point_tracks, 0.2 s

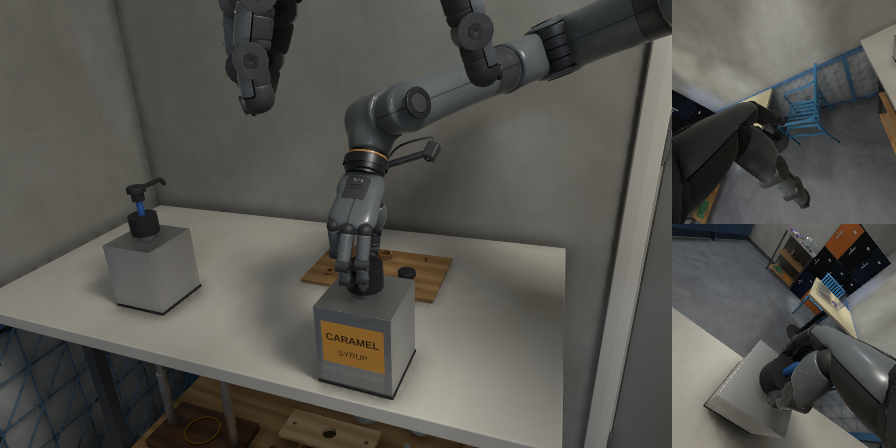R 41 65 729, 4 91 41, -38 39 -84, 47, tips 17 15 123, 26 78 125, 6 78 124, -13 40 64. L 19 -80 264, 7 92 39, 99 -11 8, 96, tips 17 13 122, 29 -106 123, 6 -107 125, -18 -107 121. Base. Camera 1322, -6 -92 -39
0: (361.8, 190.0, 0.681)
1: (370.7, 257.7, 0.758)
2: (355.4, 279.4, 0.701)
3: (0.017, 0.015, 0.123)
4: (0.026, 0.078, 0.125)
5: (0.006, 0.078, 0.124)
6: (-0.013, 0.040, 0.064)
10: (361.5, -220.1, 0.217)
11: (479.3, 60.8, 0.269)
12: (260.4, 78.7, 0.259)
13: (0.017, 0.013, 0.122)
14: (0.029, -0.106, 0.123)
15: (0.006, -0.107, 0.125)
16: (-0.018, -0.107, 0.121)
base: (0.000, 0.000, 0.000)

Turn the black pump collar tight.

0: (361.7, 189.4, 0.680)
1: (373.0, 260.6, 0.748)
2: (353.1, 275.5, 0.710)
3: (0.018, 0.028, 0.122)
4: (0.025, 0.071, 0.124)
5: (0.006, 0.071, 0.123)
6: (-0.013, 0.040, 0.061)
10: (362.0, -220.7, 0.217)
11: (479.7, 60.7, 0.269)
12: (260.5, 78.4, 0.259)
